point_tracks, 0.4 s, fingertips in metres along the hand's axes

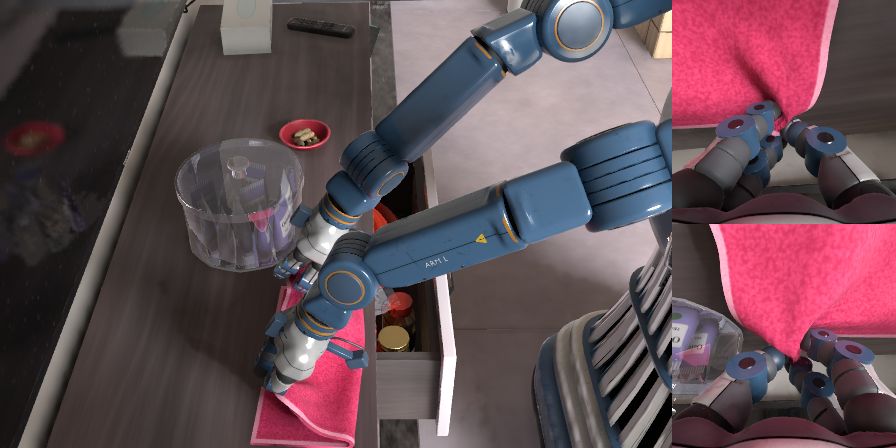R -59 63 1190, -51 65 56, -11 60 -79, 0, tips 0 -5 116, 15 21 117, -17 11 121. L -82 198 1049, -47 66 59, -9 63 -77, 0, tips 0 7 116, 17 -12 121, -16 -7 119. Camera 1345, -3 -76 -65
0: (336.0, 211.9, 1.123)
1: (296.4, 260.6, 1.198)
2: (294.4, 269.1, 1.182)
3 thumb: (0.000, -0.005, 0.116)
4 index: (0.015, 0.021, 0.117)
5 middle: (-0.017, 0.011, 0.121)
10: (314.2, 319.0, 0.979)
11: (272.0, 378.4, 1.041)
12: (274.3, 366.7, 1.057)
13 thumb: (0.000, 0.007, 0.116)
14 index: (0.017, -0.012, 0.121)
15 middle: (-0.016, -0.007, 0.119)

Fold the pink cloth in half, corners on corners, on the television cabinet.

0: (336.0, 211.8, 1.123)
1: (299.6, 246.6, 1.225)
2: (291.0, 283.8, 1.156)
3 thumb: (0.000, -0.044, 0.117)
4 index: (0.015, 0.046, 0.117)
5 middle: (-0.015, 0.044, 0.118)
10: (314.2, 319.1, 0.979)
11: (268.0, 398.4, 1.016)
12: (277.8, 348.5, 1.082)
13 thumb: (0.000, 0.045, 0.116)
14 index: (0.015, -0.043, 0.118)
15 middle: (-0.015, -0.043, 0.119)
